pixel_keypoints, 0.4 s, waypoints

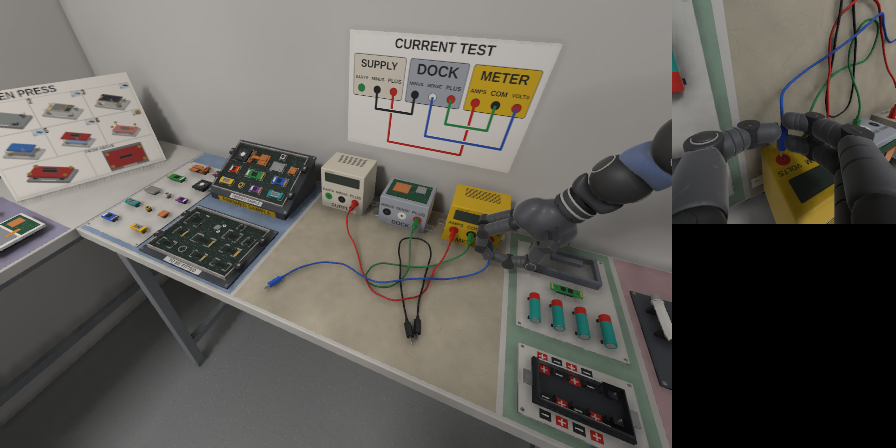R 338 66 664, -39 51 76, -78 -62 2, 2, tips 0 -15 159, 15 7 161, -15 12 160. Camera 529, -1 -76 -65

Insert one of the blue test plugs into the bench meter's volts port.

R698497513653541511647536510t500511494i500490494m500491495
